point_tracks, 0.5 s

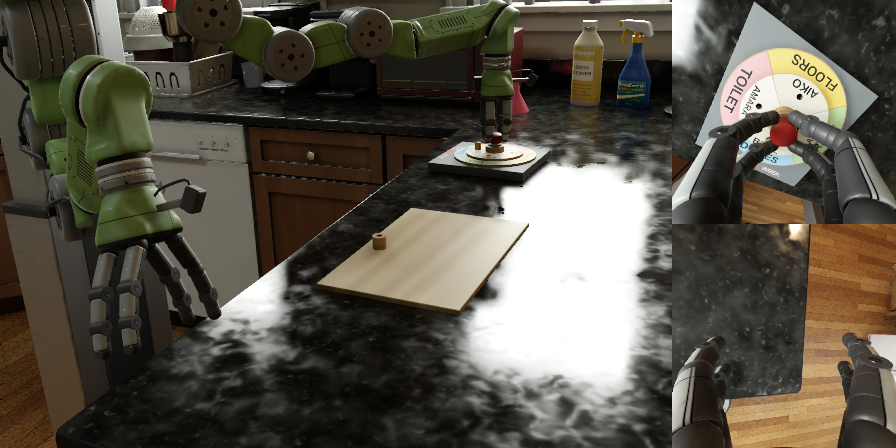R -187 109 783, 23 97 2, -38 10 -92, 126, tips 18 -74 147, 18 74 147, -18 74 147, -18 -74 147. L 360 -200 1653, 5 94 34, -2 34 -94, 9, tips 19 12 145, 18 -13 145, -18 -13 146, -18 12 145. Base. Camera 483, -5 -94 -35
0: (134.5, 215.8, 0.781)
1: (198.4, 310.0, 0.850)
2: (115.9, 341.9, 0.716)
3: (0.018, -0.074, 0.147)
4: (0.018, 0.074, 0.147)
5: (-0.018, 0.074, 0.147)
6: (-0.018, -0.074, 0.147)
10: (495.3, 81.4, 1.612)
11: (495.2, 136.0, 1.639)
12: (492.8, 133.1, 1.666)
13: (0.019, 0.012, 0.145)
14: (0.018, -0.013, 0.145)
15: (-0.018, -0.013, 0.146)
16: (-0.018, 0.012, 0.145)
base: (0.000, 0.000, 0.000)

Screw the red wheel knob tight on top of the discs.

0: (134.4, 215.9, 0.781)
1: (198.5, 309.9, 0.850)
2: (116.0, 342.0, 0.716)
10: (495.4, 80.5, 1.611)
11: (501.7, 134.2, 1.644)
12: (486.8, 133.1, 1.661)
13: (0.019, 0.014, 0.145)
14: (0.018, -0.016, 0.145)
15: (-0.018, -0.014, 0.146)
16: (-0.018, 0.015, 0.145)
